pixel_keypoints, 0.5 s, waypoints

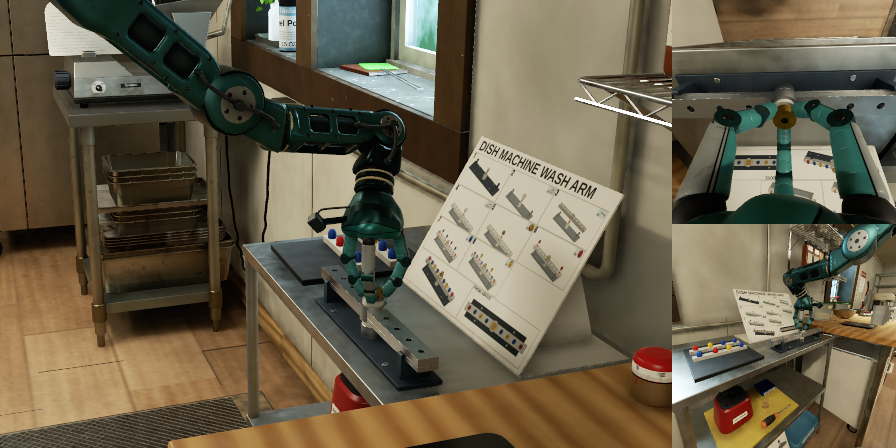R 58 102 1491, 1 95 30, 19 -29 94, 22, tips 0 -18 153, 17 10 152, -18 10 152. Base. Camera 621, 1 -96 -29

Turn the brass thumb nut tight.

R532487499528598512544594490t500511495i488493494m512493494 B500500500
